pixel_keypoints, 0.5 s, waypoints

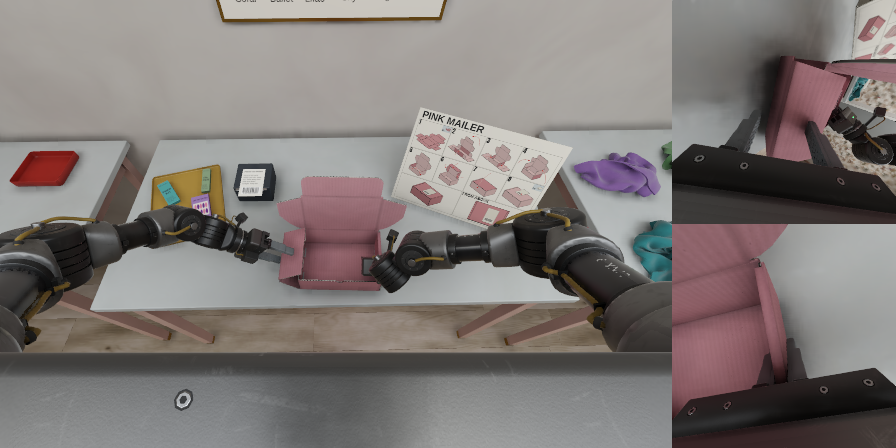R 125 116 871, 1 4 100, 100 2 -1, 10. L -152 90 835, 78 33 53, 62 -39 -68, 62. Base. Head 0 59. Camera 830, 0 -52 -86

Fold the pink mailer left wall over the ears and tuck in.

R547567515537558513543559513 L438518456478538500459546476 B500500500
